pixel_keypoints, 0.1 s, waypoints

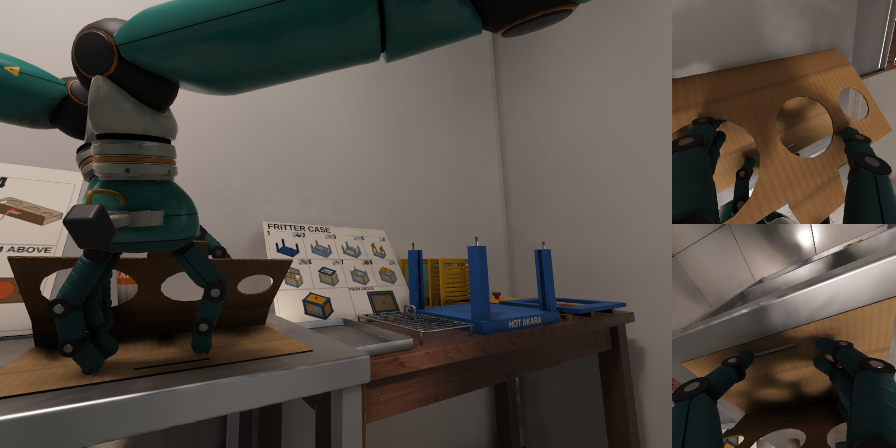R -168 108 280, 0 99 13, -98 3 -21, 66, tips 0 -42 146, 12 42 147, -12 41 147. L -201 76 365, 42 91 -1, 87 -40 31, 126, tips 0 73 146, 12 -74 147, -12 -74 147. Base. Head 15 -8. Camera 92, 0 -99 14

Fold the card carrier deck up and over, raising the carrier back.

R299499489370684493256707488t500500500i500511501m500501500 L301487546389591501266659552t500501499i500501500m500500500 B499500500
